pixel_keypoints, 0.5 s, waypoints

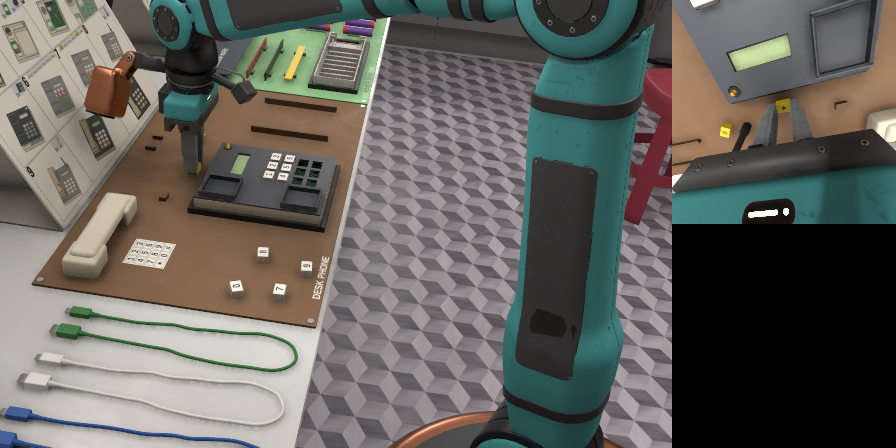R -214 -97 1184, -8 82 57, -16 55 -82, 19. Camera 635, 8 -82 -57

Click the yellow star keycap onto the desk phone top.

R370266480376375474367382488
